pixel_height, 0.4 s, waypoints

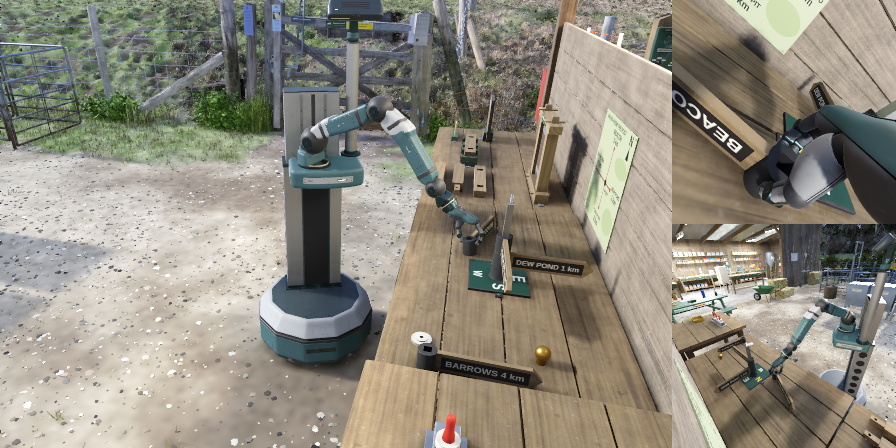R 508 875 1648, 15 98 -10, 83 -18 -53, 45, tips 16 18 124, 22 76 126, 4 78 125. Base. Camera 931, 0 44 90, 100 -1 0

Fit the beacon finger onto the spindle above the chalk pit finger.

R465238059490500485485t501518497i499487498m500493498 B500500500
